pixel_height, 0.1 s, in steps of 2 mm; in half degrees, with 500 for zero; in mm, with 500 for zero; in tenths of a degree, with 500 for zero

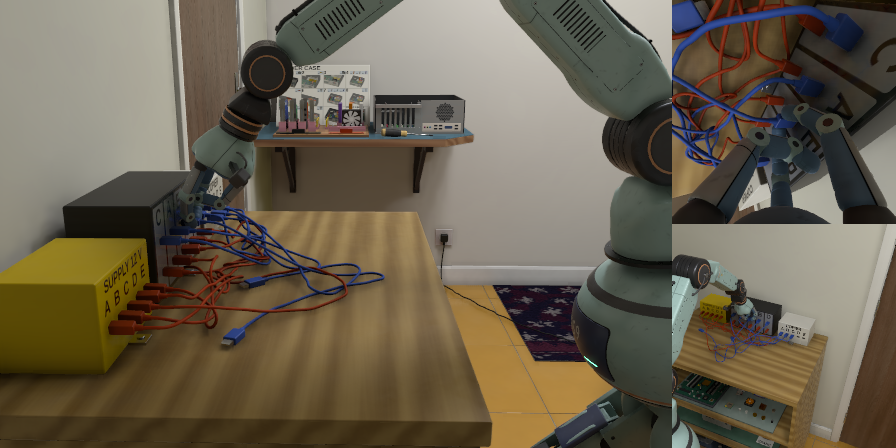R -216 248 953, -47 88 7, -87 -48 9, 21, tips 0 28 101, 13 -2 146, -15 1 147. Base. Camera 1160, 0 26 96, 100 1 0

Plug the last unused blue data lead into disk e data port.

R193220453500500500485t500500500i486502494m515500494 B500500500
